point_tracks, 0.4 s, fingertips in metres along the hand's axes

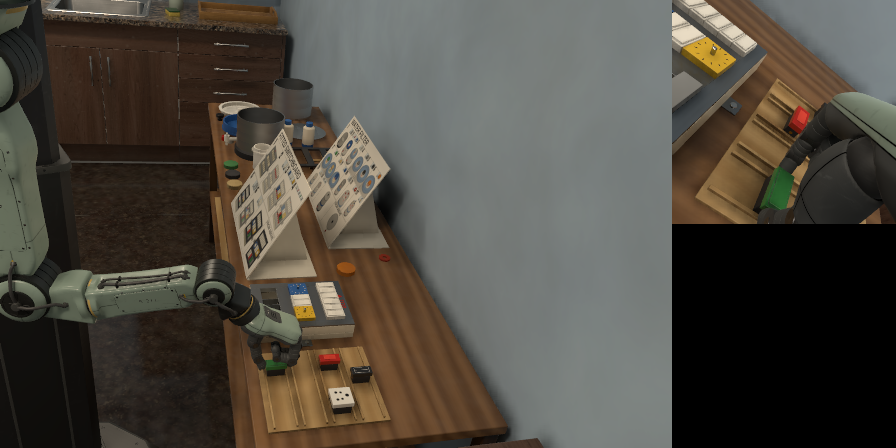R -128 293 1259, -8 86 50, 97 -4 24, 23, tips 20 27 148, 20 85 150, 8 52 86, -13 49 77. Base. Camera 927, 12 -86 -49
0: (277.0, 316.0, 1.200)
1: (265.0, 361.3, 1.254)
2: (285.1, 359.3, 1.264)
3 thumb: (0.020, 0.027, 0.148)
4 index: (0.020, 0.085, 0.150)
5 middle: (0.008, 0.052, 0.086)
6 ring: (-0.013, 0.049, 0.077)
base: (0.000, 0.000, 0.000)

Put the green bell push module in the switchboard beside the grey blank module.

0: (278.4, 297.3, 1.182)
1: (269.7, 343.7, 1.238)
2: (283.0, 342.5, 1.245)
3 thumb: (0.021, 0.046, 0.144)
4 index: (0.022, 0.067, 0.146)
5 middle: (0.008, 0.052, 0.080)
6 ring: (-0.013, 0.049, 0.072)
